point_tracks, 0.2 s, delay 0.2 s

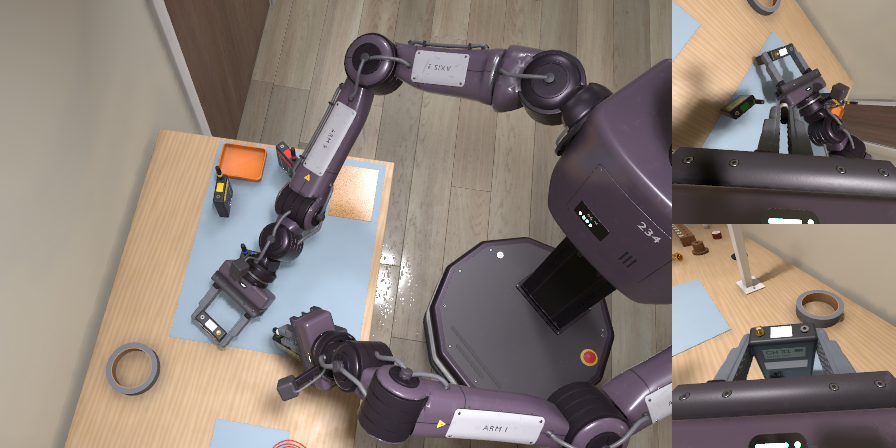R -232 192 1220, -63 76 12, -74 -64 20, 65. L -76 178 1040, -54 -6 84, -26 -94 -23, 8. Camera 1302, 0 -37 -93
0: (250.9, 277.3, 1.206)
1: (227.3, 340.8, 1.212)
2: (195.7, 310.4, 1.229)
10: (327.1, 351.0, 0.940)
11: (284.9, 326.7, 1.037)
12: (289.6, 342.2, 1.043)

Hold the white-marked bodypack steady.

0: (277.6, 267.3, 1.143)
1: (248.3, 330.5, 1.155)
2: (216.0, 305.9, 1.131)
10: (327.6, 350.8, 0.939)
11: (285.9, 328.5, 1.037)
12: (289.4, 340.0, 1.042)
